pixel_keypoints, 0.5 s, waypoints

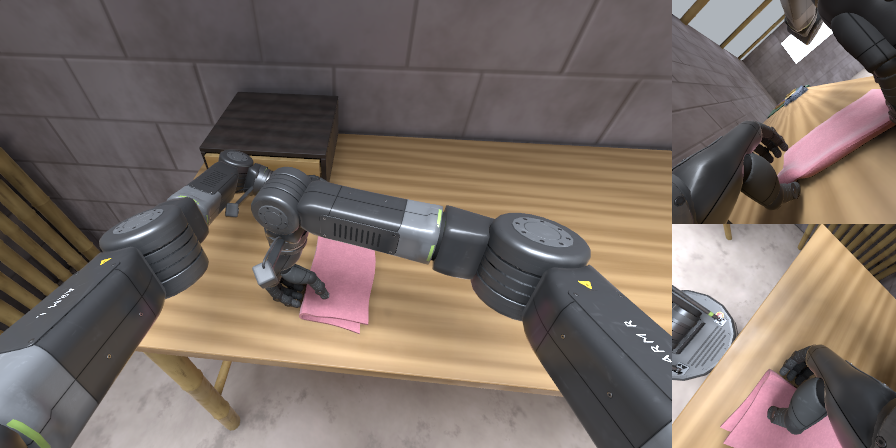R -50 132 590, 55 63 54, -82 29 50, 48, tips 15 15 124, 21 78 125, 4 78 125, -13 78 122, -29 76 110. L -20 -6 720, 56 63 54, -82 29 50, 47, tips 15 -15 124, 21 -79 125, 4 -76 125, -13 -74 122, -28 -78 109. Base. Head 6 43. Camera 556, -1 -69 -73

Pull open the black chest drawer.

R425539473480598493451604481t500500500i500500500m500500500r500501500l502504499 L455426476472492483496484493t500499500i500501500m500498500r501495499l501498500 B500500500 E501500
